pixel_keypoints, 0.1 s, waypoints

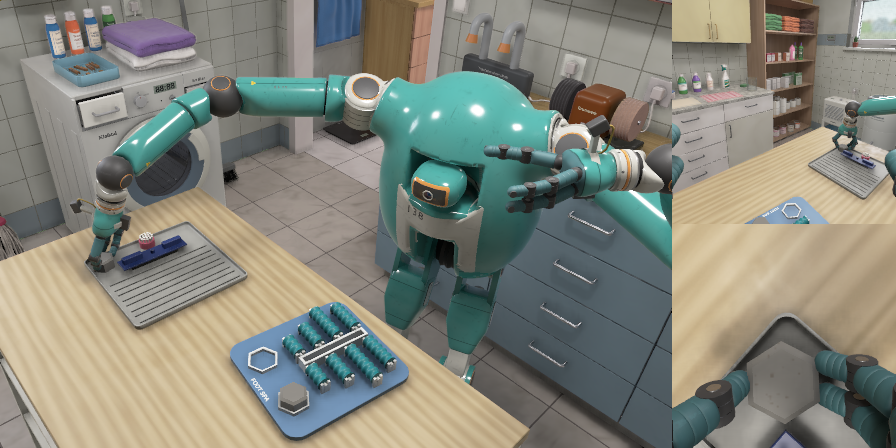R -531 75 1324, -33 77 55, 8 -56 83, 40, tips 0 -29 145, 12 28 146, -12 28 147. L 242 -72 832, -100 2 3, 1 -54 84, 126, tips 0 75 145, 12 -74 147, -12 -74 147. Base. Camera 855, 3 -83 -56

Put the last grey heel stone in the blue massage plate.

R273486499263556504272538494t500527490i500480494m500480494 L751419500656390500679460500 B500500500
